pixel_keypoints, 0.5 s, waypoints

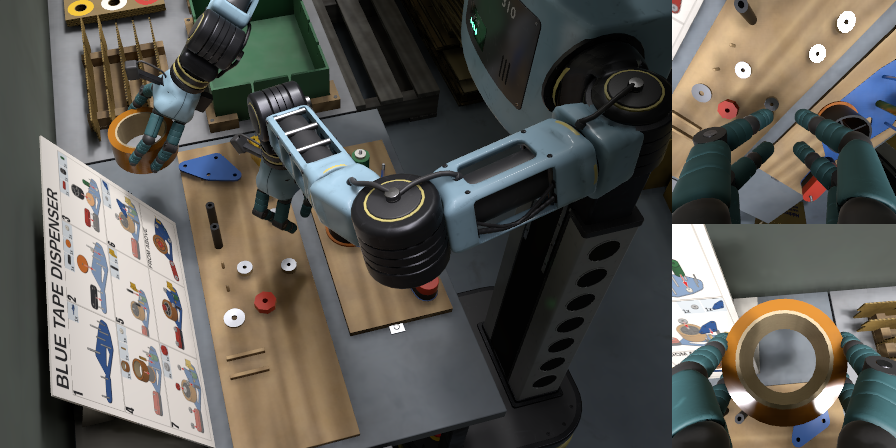R -308 -142 1238, -60 57 56, -18 -78 60, 96, tips 19 -56 132, 19 57 132, -19 55 133, -19 -54 133. L -73 -17 1186, 1 60 80, 55 -67 49, 19, tips 19 17 131, 19 -18 131, -19 -18 131, -19 17 131. Base. Camera 1063, -1 -61 -79

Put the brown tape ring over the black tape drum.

R449306463406412473407343468t499529502i501454498m501457498r501542498 L413453471421515473420542471t500500500i500500500m500500500r500500500 B500500500
